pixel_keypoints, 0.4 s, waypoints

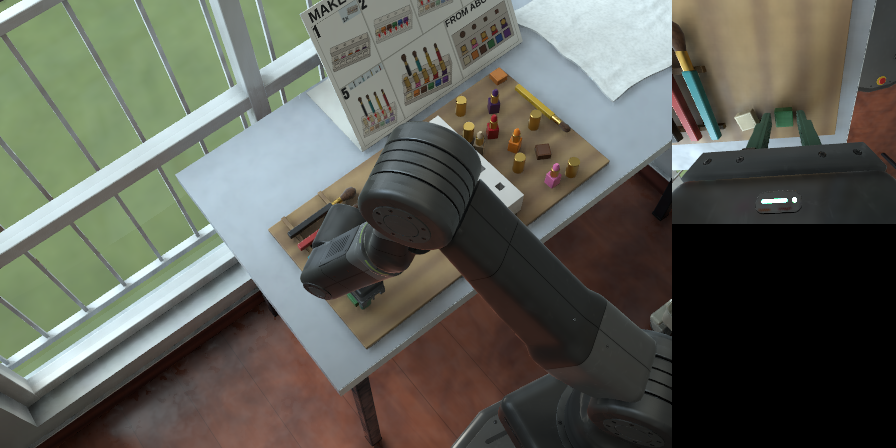R 36 120 1322, 10 46 88, 60 68 -42, 36. Base. Camera 1251, -10 -47 -88

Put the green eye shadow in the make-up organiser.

R514558500516595494524607506 B500500500
